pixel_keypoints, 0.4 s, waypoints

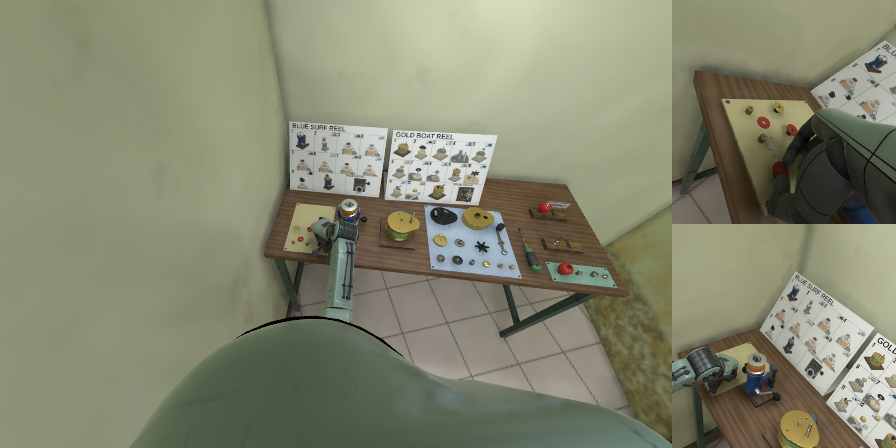R -55 80 1024, -1 58 82, -49 -72 50, 8, tips 23 36 129, 24 73 131, 8 52 82, -13 49 73. Camera 884, 0 -60 -80

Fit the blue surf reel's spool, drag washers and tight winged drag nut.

R485492465487521471485516465t500504499i500496498m500500497r499501498
